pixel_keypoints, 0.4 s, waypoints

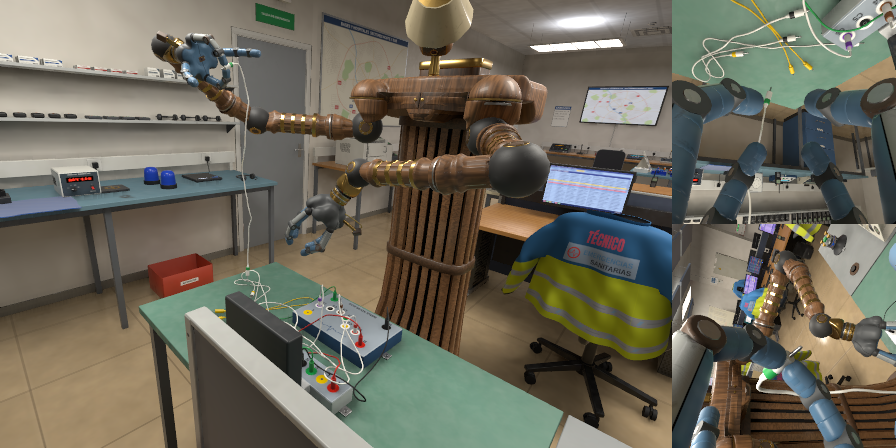R -307 -440 975, 81 41 -42, 3 69 72, 4, tips 0 -11 163, 116 -1 177, 0 12 163, -116 0 177. L -109 56 1068, -62 71 33, 43 66 -62, 56, tips 0 38 179, 38 0 179, 0 -38 179, -37 0 179. Base. Camera 661, 5 -95 -30

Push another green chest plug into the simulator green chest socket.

R363252500390261503392270497t500515487i501500500m499477479r500500500 L487487506467540509459517503t500499500i499500500m500501500r501500500 B500500500
